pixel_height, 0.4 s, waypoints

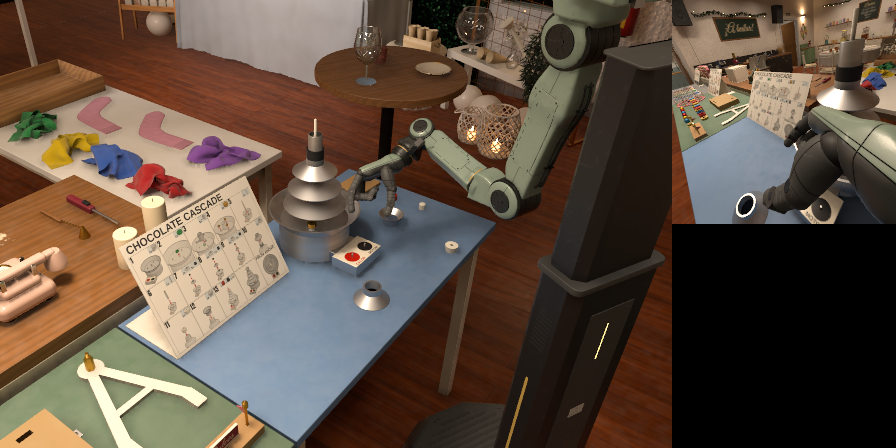R 115 902 1404, -10 72 -68, -99 -1 14, 52, tips 19 8 149, 20 104 150, 8 52 90, -13 48 79. Base. Camera 1113, 2 56 83, 100 -3 0

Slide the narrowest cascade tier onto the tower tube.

R372269083500498499499t500501500i500500500m500500500r500501500 B500500500
